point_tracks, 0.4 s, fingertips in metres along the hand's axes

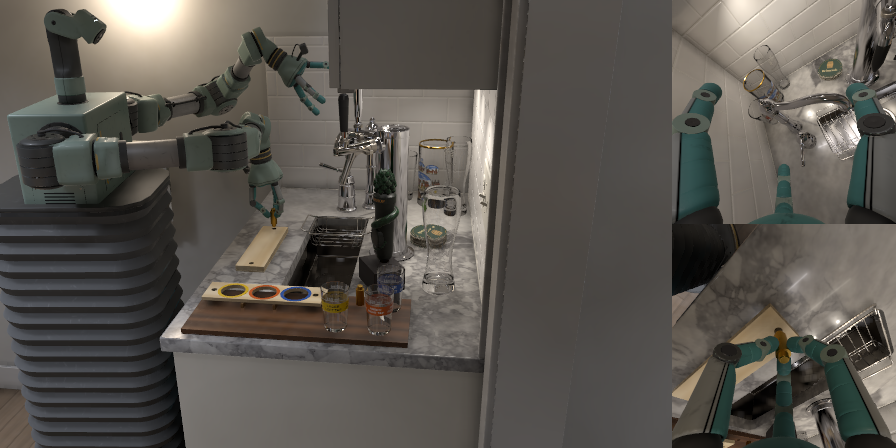R -172 -33 1760, 17 90 39, 96 -24 12, 13, tips 0 -15 146, 11 6 146, -13 7 146. L -27 -365 1799, 82 57 8, -16 37 -92, 142, tips 0 82 147, 71 -41 147, -71 -41 147. Base. Camera 678, -2 -93 -37
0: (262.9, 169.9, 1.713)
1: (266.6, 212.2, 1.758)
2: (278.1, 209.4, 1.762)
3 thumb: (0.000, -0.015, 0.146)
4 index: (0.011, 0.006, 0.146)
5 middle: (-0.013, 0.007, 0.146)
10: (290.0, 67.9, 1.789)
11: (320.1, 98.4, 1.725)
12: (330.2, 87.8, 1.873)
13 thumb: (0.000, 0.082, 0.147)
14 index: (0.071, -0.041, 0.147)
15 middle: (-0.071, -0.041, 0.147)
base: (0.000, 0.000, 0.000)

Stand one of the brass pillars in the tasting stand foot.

0: (262.7, 172.3, 1.715)
1: (268.7, 213.9, 1.761)
2: (275.8, 212.2, 1.763)
3 thumb: (0.000, -0.006, 0.142)
4 index: (-0.001, 0.000, 0.139)
5 middle: (-0.003, 0.001, 0.140)
10: (290.1, 67.9, 1.789)
11: (320.1, 98.5, 1.725)
12: (330.2, 87.9, 1.873)
